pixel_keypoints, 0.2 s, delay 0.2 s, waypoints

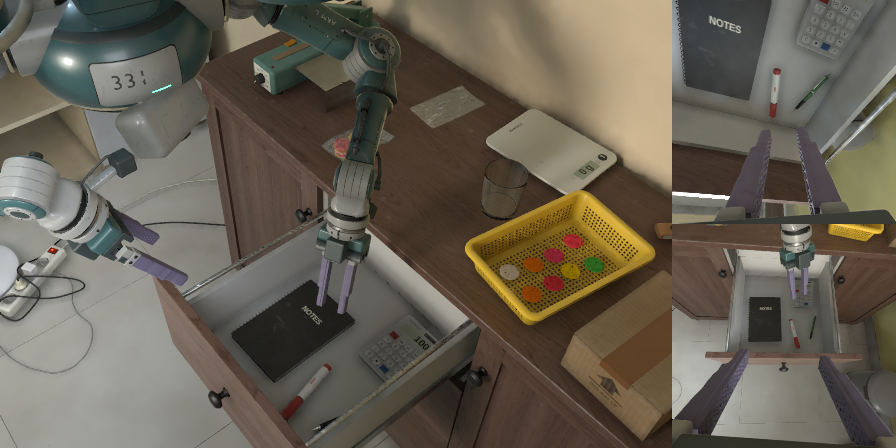R -236 44 945, 45 37 82, 57 59 -58, 80. L -6 134 1194, -16 89 42, 91 30 -30, 28. Camera 1757, 0 -68 -74

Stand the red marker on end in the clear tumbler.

R264499500 L495571531491670521469652526
